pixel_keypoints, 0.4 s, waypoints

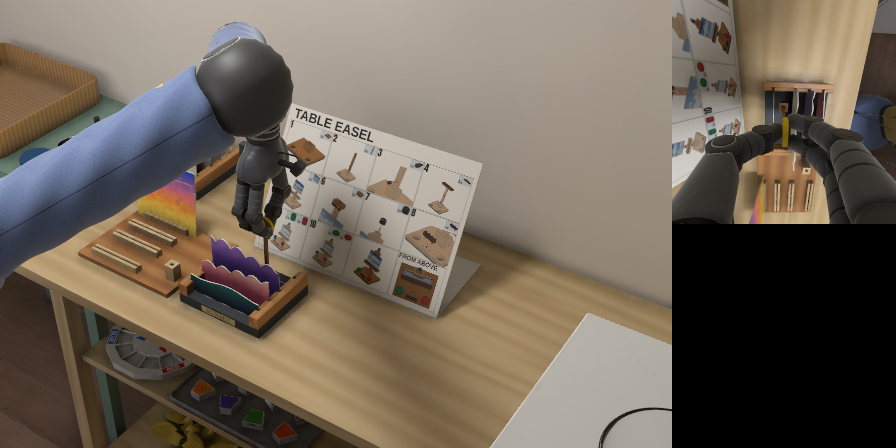R -129 -3 1865, -2 82 57, -58 46 -68, 2, tips 0 -11 176, 15 13 178, -15 13 177. Base. Camera 1269, 0 -81 -59

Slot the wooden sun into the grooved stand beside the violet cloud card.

R428425505432505504427511506t500507497i500495498m500495498 B500500500
